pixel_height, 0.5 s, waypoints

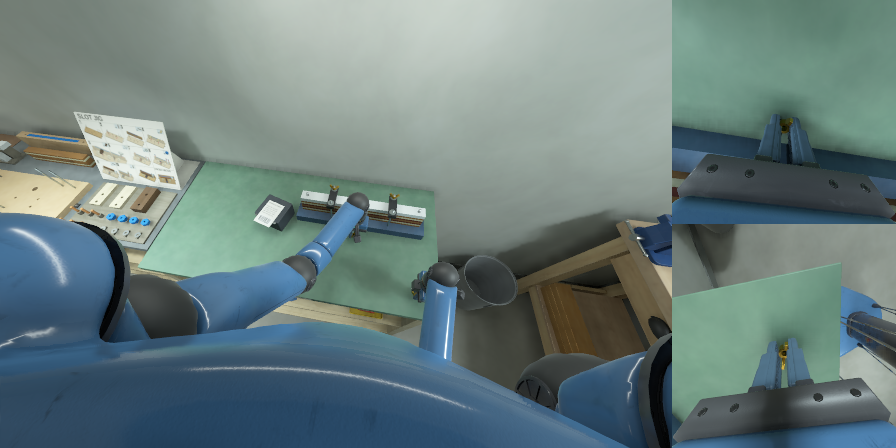R 298 834 192, 0 100 0, -17 0 -99, 14. L 74 837 441, 0 100 0, -99 0 17, 14. Base. Camera 854, 0 86 51, 100 0 0

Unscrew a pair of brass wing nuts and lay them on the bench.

R416294016500500499512 L352234015500500500512 B500500500
